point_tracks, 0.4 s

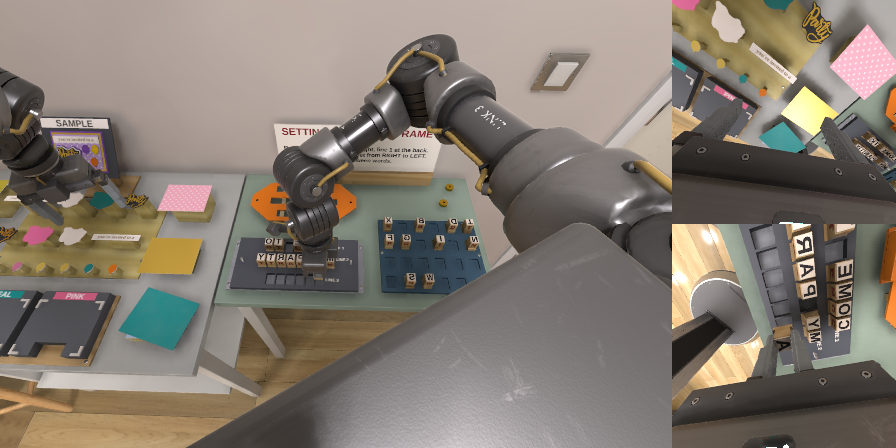R -41 101 703, 0 57 82, 3 -82 57, 20. L -517 -30 642, 0 56 83, 92 -32 22, 110. Base. Head -28 55. Camera 717, 0 -57 -82
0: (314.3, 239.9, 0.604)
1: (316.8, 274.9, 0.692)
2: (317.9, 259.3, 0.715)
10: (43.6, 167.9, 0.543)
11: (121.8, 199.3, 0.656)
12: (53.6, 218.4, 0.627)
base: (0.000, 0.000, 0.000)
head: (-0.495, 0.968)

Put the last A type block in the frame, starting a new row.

0: (315.1, 245.5, 0.623)
1: (317.6, 275.1, 0.716)
2: (318.2, 267.4, 0.728)
10: (43.5, 167.9, 0.543)
11: (121.7, 199.3, 0.656)
12: (53.5, 218.4, 0.627)
